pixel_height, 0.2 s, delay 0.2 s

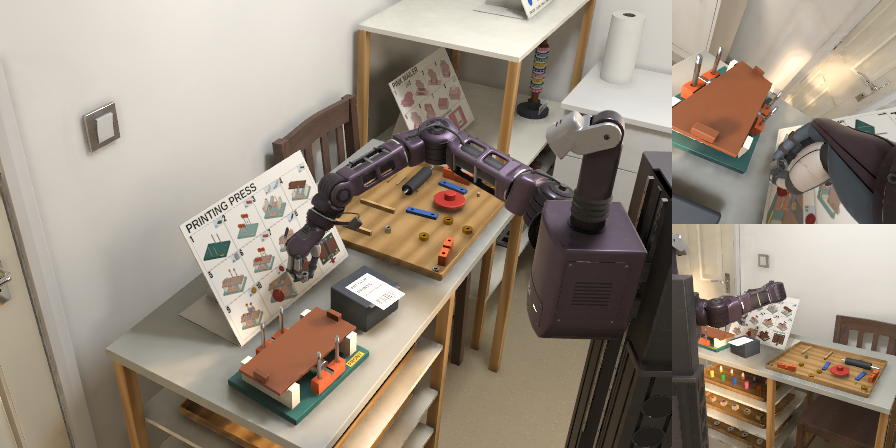R -65 1026 1357, 1 100 0, -78 0 -62, 10, tips 13 28 104, 20 51 105, 5 51 105, -9 36 47, -18 35 43. Base. Camera 1153, 0 55 84, 100 0 0

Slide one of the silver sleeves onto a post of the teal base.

R278293144500495500490t500509497i500495498m500495497r500500500l501499501 B500500500
